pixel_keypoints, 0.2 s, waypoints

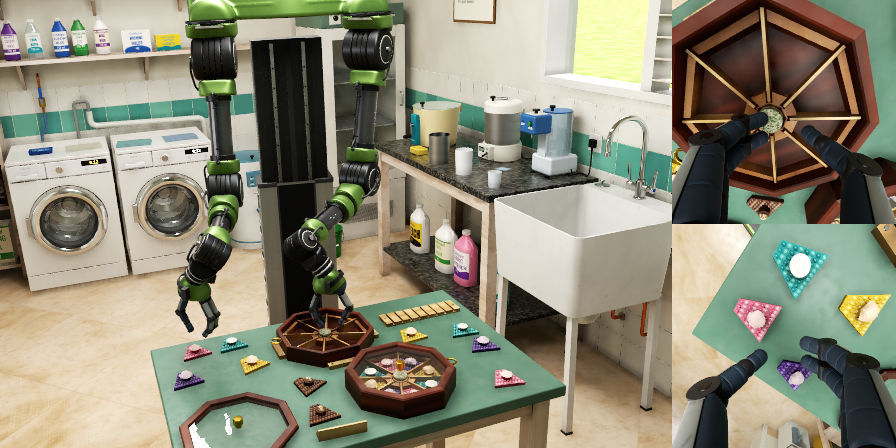R -359 273 1775, 4 94 33, 92 9 -38, 35, tips 0 -27 145, 12 25 147, -12 25 147. L -13 267 1861, 4 94 33, 99 1 -15, 35, tips 0 27 145, 12 -25 147, -12 -24 147. Base. Camera 1747, -4 -94 -33

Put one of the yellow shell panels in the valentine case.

R358592500353651501373656499t500500500i500500500m500500500 L514579499528639500504638499t500499500i500499500m500498500 B500500500
